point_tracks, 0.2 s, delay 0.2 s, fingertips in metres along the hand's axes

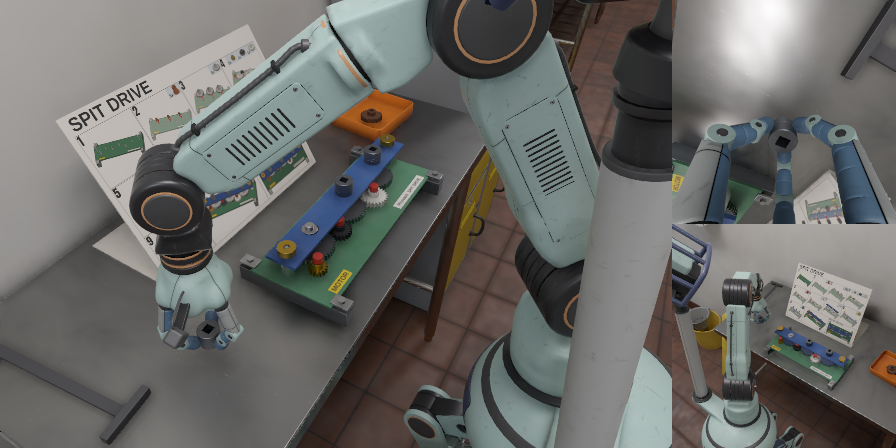R -175 151 709, 0 75 67, -86 -34 37, 26, tips 0 -21 146, 17 9 146, -19 11 146. Base. Camera 1499, 1 -75 -67
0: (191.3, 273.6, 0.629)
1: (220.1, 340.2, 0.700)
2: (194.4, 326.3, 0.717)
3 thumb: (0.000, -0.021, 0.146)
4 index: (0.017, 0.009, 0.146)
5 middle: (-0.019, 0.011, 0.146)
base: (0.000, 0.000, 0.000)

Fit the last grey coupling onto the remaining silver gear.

0: (230.7, 204.6, 0.639)
1: (250.9, 275.1, 0.713)
2: (233.4, 266.9, 0.725)
3 thumb: (0.000, -0.005, 0.139)
4 index: (-0.003, -0.002, 0.135)
5 middle: (0.001, 0.000, 0.136)
